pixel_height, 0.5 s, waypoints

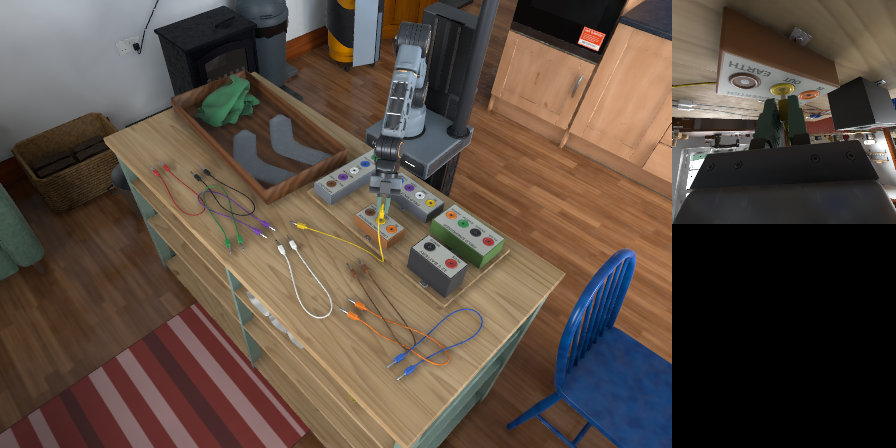R 158 1069 1030, -8 85 -51, 99 1 -14, 13. Base. Camera 1171, 1 74 67, 100 -1 0

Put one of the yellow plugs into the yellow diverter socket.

R381214071500500500487 B500500500
